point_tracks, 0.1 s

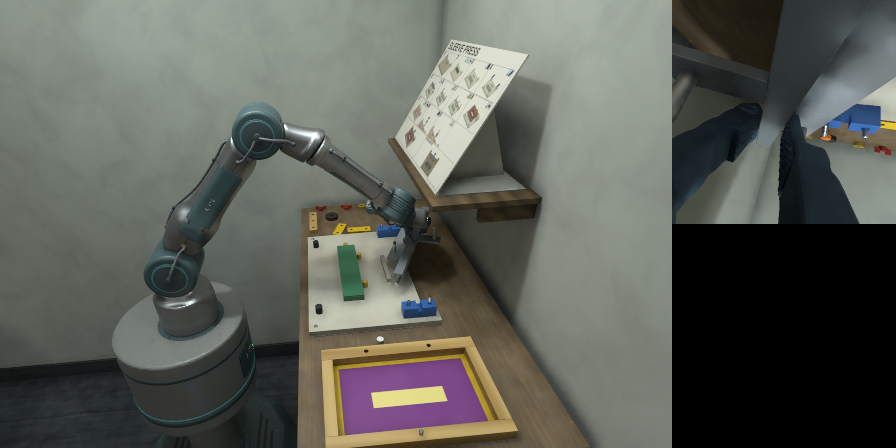R 236 7 1213, 35 22 91, -92 -12 38, 23. Base. Camera 1491, -6 -88 -48
0: (404.8, 216.1, 1.104)
1: (419.2, 226.0, 1.205)
2: (405.2, 224.4, 1.221)
base: (0.000, 0.000, 0.000)

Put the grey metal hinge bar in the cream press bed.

0: (398.2, 219.1, 1.058)
1: (407.2, 229.2, 1.167)
2: (396.5, 228.5, 1.176)
